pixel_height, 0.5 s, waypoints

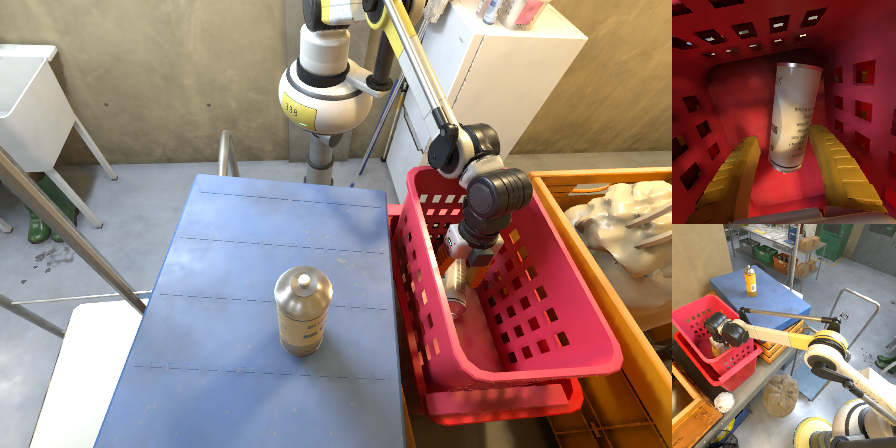R 311 632 315, 5 99 -13, 100 -4 8, 73. Camera 836, 8 81 58, 99 -10 0

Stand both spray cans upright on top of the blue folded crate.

R438283203500500500499
